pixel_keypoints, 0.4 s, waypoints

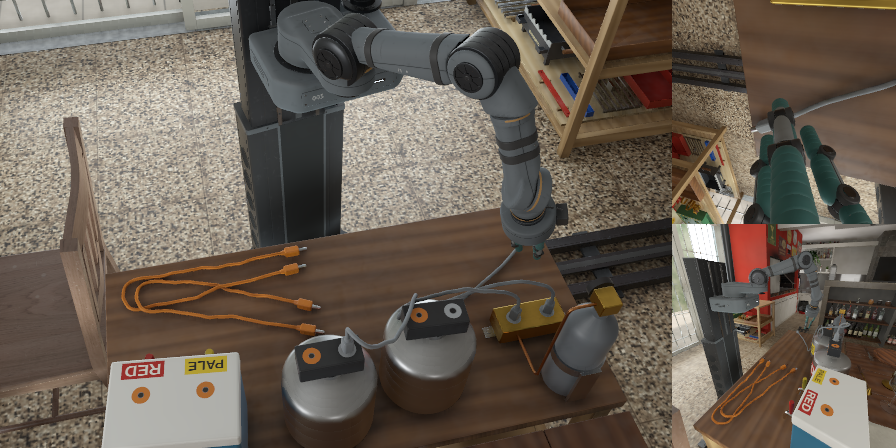R 405 46 1470, 27 36 89, -50 84 -19, 31. Base. Camera 1265, 1 -63 -77

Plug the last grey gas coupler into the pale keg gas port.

R663518541686504528674533543 B500500500
